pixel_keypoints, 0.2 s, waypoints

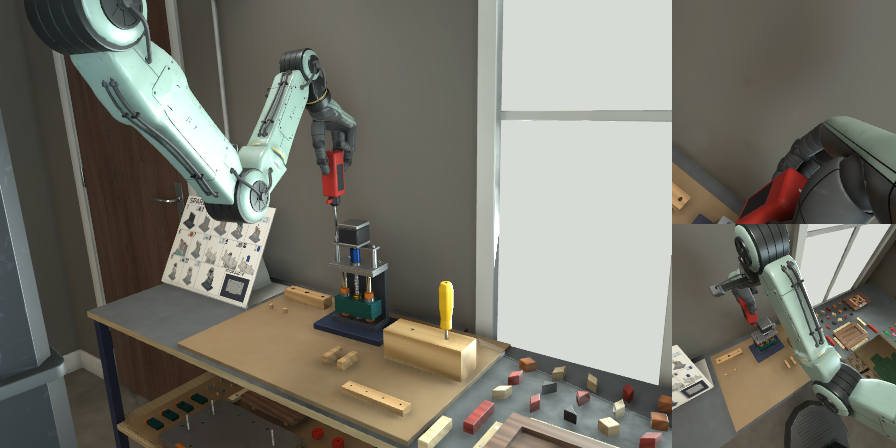R -7 -140 1372, 6 97 23, 59 -22 78, 36, tips 19 27 148, 31 81 150, 8 82 150, -14 52 68. Base. Camera 641, -6 -96 -26

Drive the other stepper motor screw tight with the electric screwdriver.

R493341502491417505501414497t504532490i498484495m499485494r500500500 B500500500
